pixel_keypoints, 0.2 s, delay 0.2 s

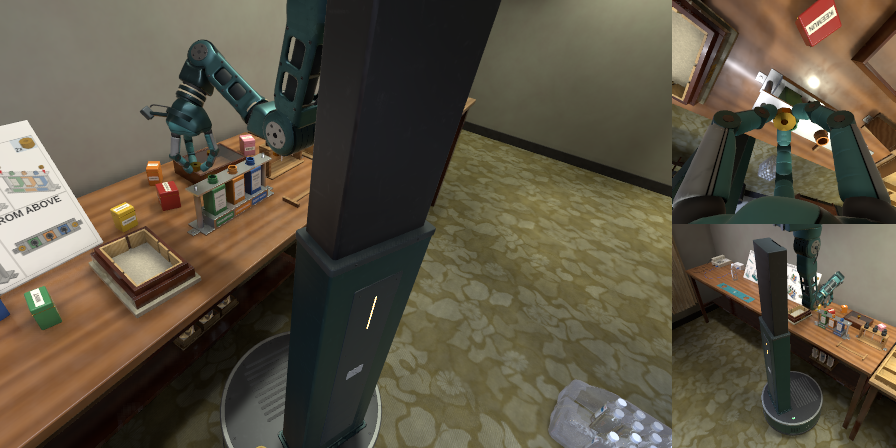R -346 -146 879, -12 78 61, 50 -48 72, 22, tips 0 -18 152, 17 10 152, -17 10 152. Base. Camera 634, 12 -79 -61

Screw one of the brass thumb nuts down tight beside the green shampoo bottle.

R352358477353432484362425474t500507497i491495496m509495496 B500500500
